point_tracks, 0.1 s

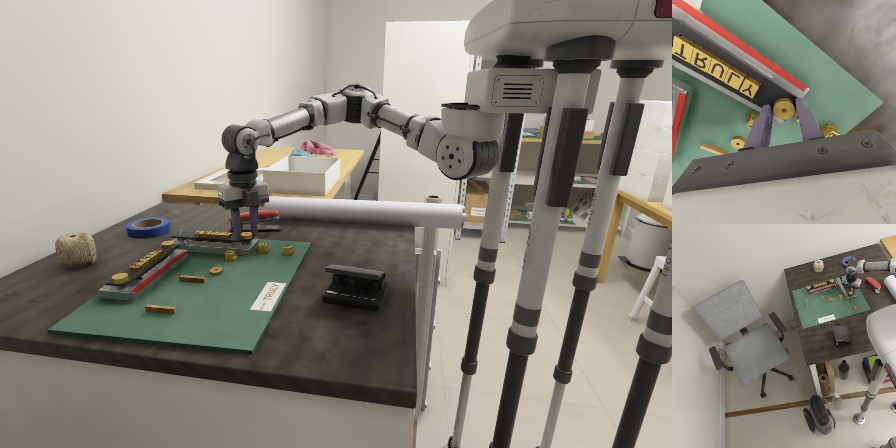R -221 20 979, -2 94 34, 78 -20 59, 33. Base. Camera 404, 1 -94 -33
0: (242.1, 183.6, 0.938)
1: (235.0, 233.4, 0.963)
2: (254.8, 228.9, 0.994)
base: (0.000, 0.000, 0.000)

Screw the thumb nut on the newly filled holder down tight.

0: (242.4, 183.5, 0.939)
1: (238.4, 234.6, 0.956)
2: (251.4, 227.8, 1.002)
